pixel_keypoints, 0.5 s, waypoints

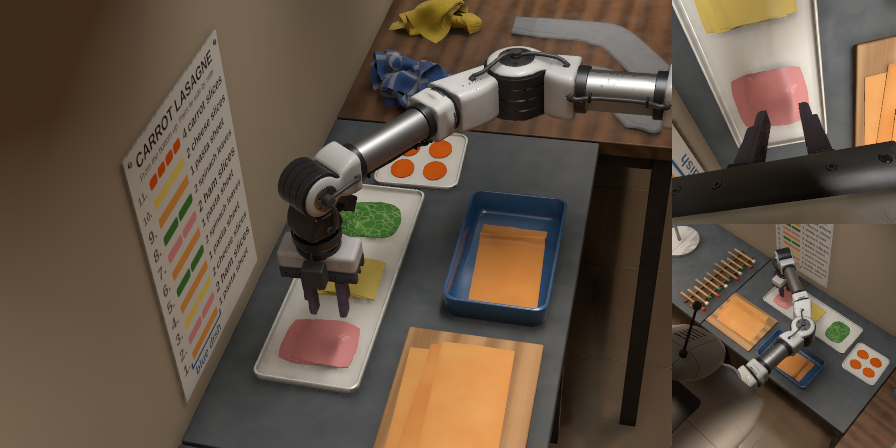R -10 119 1566, 11 75 66, 96 8 -26, 34. Base. Camera 1980, -9 -76 -64

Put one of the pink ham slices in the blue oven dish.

R474577523467660521501666521 B500500500
